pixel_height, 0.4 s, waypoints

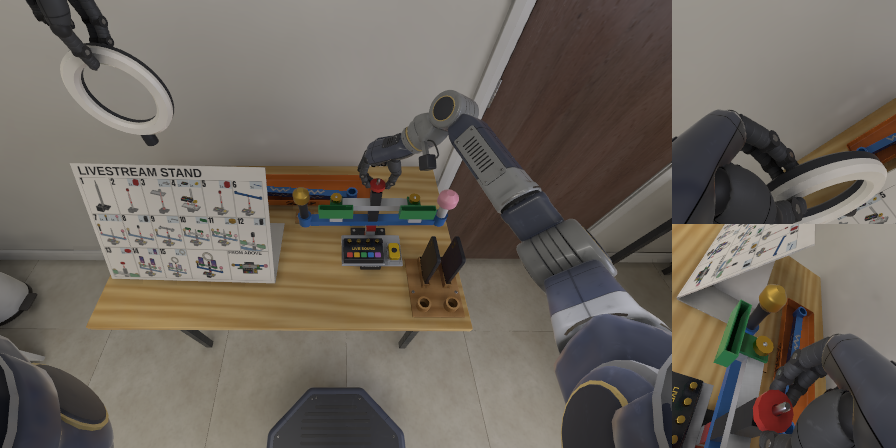R 100 541 496, -1 100 1, -97 -1 26, 28, tips 15 21 124, 24 66 125, 6 63 125, -10 43 56, -22 42 51. L -362 225 470, 0 100 0, 1 0 -100, 16, tips 16 -29 125, 25 -60 126, 7 -60 125, -10 -43 56, -22 -42 51. Base. Head 0 55. Camera 804, 0 82 57, 100 0 0

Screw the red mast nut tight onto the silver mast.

R376181264500500500485t501514497i499494498m500497498r500500500l501499500 L095052578500500500485t504470489i496519492m499509496r500501500l501500500 B500500500
